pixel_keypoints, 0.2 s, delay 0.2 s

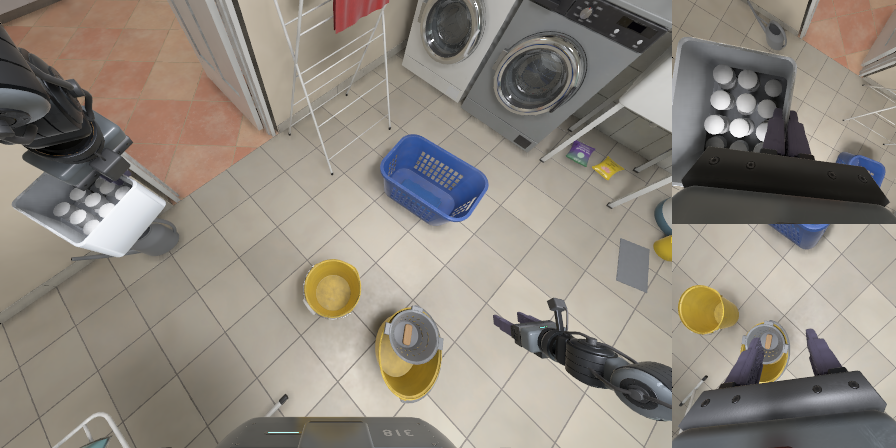R 489 269 681, -4 -1 100, 99 -10 4, 60. L -377 -87 413, -39 14 91, 45 -83 32, 8. Base. Head 0 69. Camera 1478, 0 -36 -93

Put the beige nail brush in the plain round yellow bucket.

R711673499659644499686640499 L239376498285417496276430501 B524545455
